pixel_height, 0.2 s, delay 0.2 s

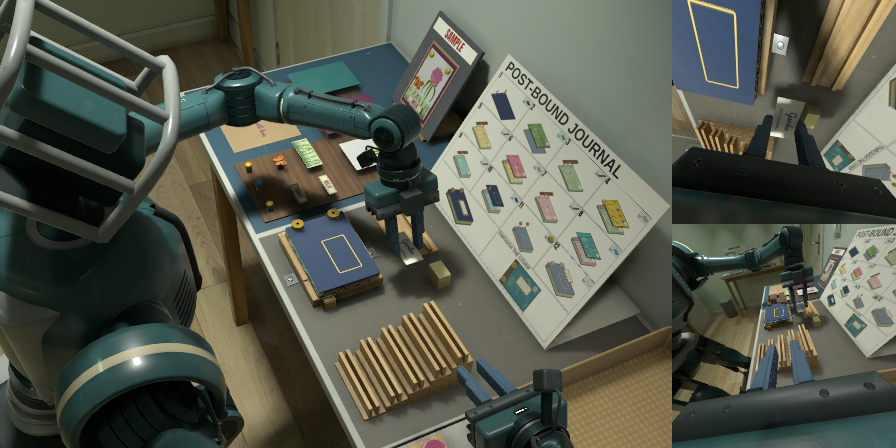R 181 838 558, -37 30 88, 92 -4 40, 18. L 121 934 874, 13 95 -27, 91 -1 41, 32. Base. Camera 1021, 0 71 70, 100 0 0

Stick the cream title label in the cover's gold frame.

R474372182 L352240083499501501497 B500500500
